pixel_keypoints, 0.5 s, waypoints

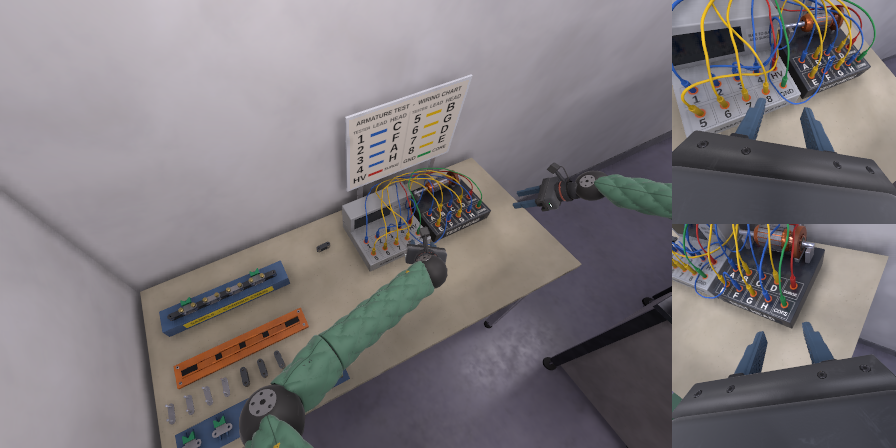R 631 -85 1137, -59 13 80, 49 -72 49, 50. L 276 66 1057, 15 -28 95, 99 12 -13, 50. Base. Camera 1867, -4 -57 -82

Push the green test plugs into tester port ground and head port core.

done
